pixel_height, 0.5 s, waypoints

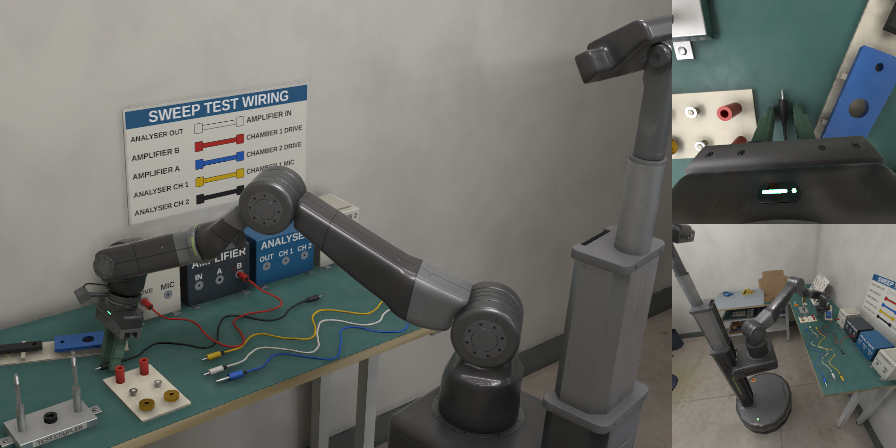R -423 974 1569, -20 97 -16, -64 0 77, 27. Base. Camera 989, 1 39 92, 100 -4 0

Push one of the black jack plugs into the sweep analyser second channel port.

R110359017500500500473 B500500500
